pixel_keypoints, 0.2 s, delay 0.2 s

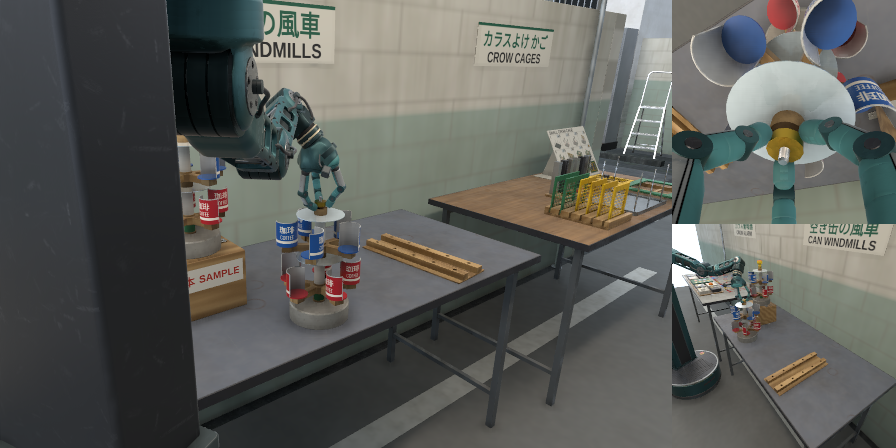R -37 -55 1199, 5 85 52, -96 -11 27, 26, tips 0 -20 151, 20 11 153, -19 11 152. Base. Camera 643, 2 -95 -32

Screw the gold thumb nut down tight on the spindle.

R488397502494463513473464490t500496499i502501499m497502500 B500500500
